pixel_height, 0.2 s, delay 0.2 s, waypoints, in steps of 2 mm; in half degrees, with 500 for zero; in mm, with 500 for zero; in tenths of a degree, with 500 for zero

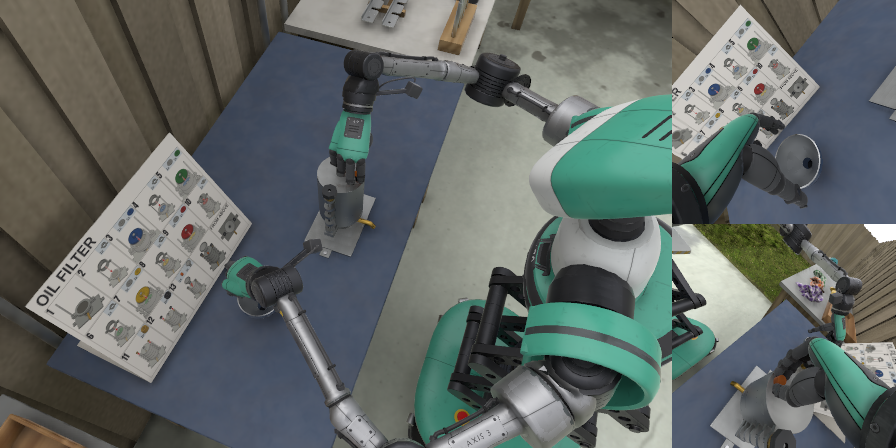R 42 825 630, 1 100 -1, -22 -1 -98, 11, tips 15 33 125, 24 58 126, 6 60 126, -10 40 66, -21 39 60. L -163 915 405, 1 100 0, 74 0 -67, 96, tips 15 12 123, 24 -106 124, 6 -106 126, -10 -40 66, -21 -39 60. Base. Camera 1810, 0 85 52, 100 1 0

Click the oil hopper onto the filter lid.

R357171494500500500489t500508497i499498498m500496497r500500495l501500495 L258294434500501500500t500500500i500500501m500500500r500500500l500500500 B500500500
